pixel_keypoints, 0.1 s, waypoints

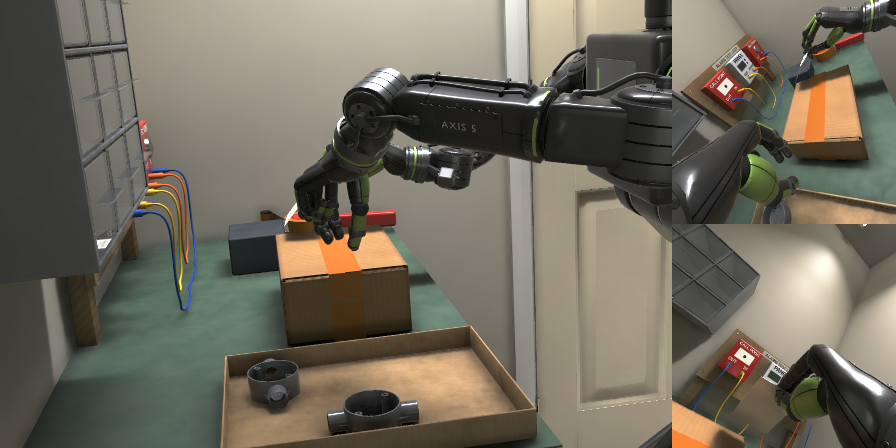R -16 -85 1333, -87 49 7, -49 -84 -25, 0, tips 13 41 123, 17 51 125, 4 51 125, -12 44 120, -27 49 109. L 9 16 1032, 7 93 37, 62 25 -74, 26, tips 15 -26 124, 24 -67 125, 6 -68 125, -10 -40 66, -22 -39 60. Base. Camera 450, -8 -97 -24

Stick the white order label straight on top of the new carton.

R569385444507447445500427444t506522490i502484493m501492495r500500499l500500500 L482386564499517557479504560t500500500i500499499m500500500r500500500l501500500 B500500500
